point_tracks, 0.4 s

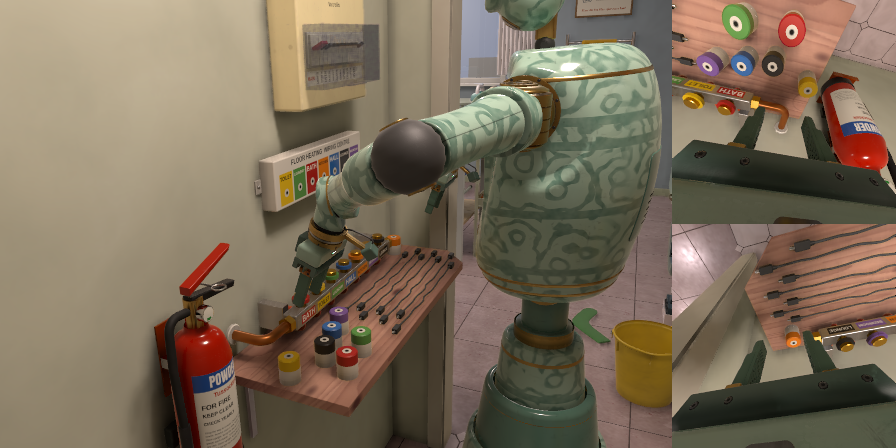R 278 -51 1619, -25 86 44, -45 30 -84, 52. L -53 131 1066, -28 85 45, -46 30 -84, 52. Base. Camera 615, -4 -95 -31
0: (445.5, 167.3, 1.566)
1: (435.4, 201.7, 1.649)
2: (427.7, 208.6, 1.589)
10: (323.7, 239.0, 1.012)
11: (296.9, 299.8, 1.036)
12: (316.1, 284.6, 1.096)
base: (0.000, 0.000, 0.000)

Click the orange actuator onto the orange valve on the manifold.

0: (421.7, 180.3, 1.604)
1: (413.5, 213.6, 1.686)
2: (405.0, 220.7, 1.626)
10: (323.6, 239.0, 1.012)
11: (296.8, 299.8, 1.036)
12: (316.0, 284.6, 1.096)
